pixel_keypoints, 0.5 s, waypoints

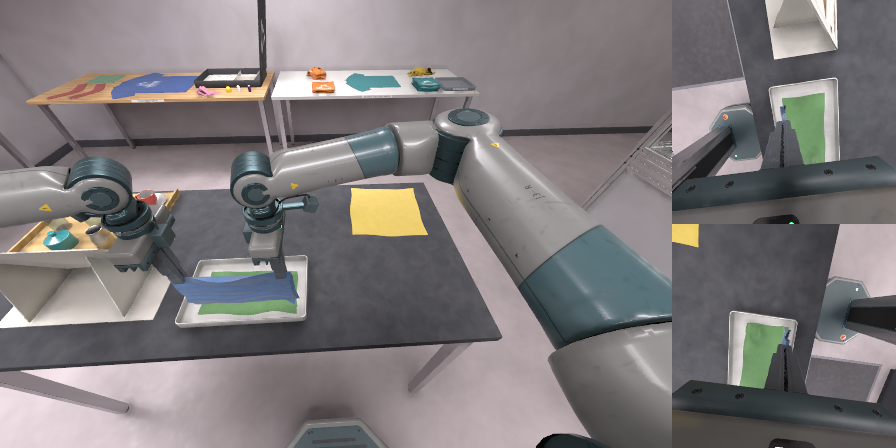R -128 112 575, 0 70 71, 6 71 -70, 2. L -360 121 566, 0 70 72, -6 -72 70, 2. Base. Camera 684, 0 -70 -71

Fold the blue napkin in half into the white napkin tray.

R431537529442576528440592521 L315545530344583529339600521 B501500500
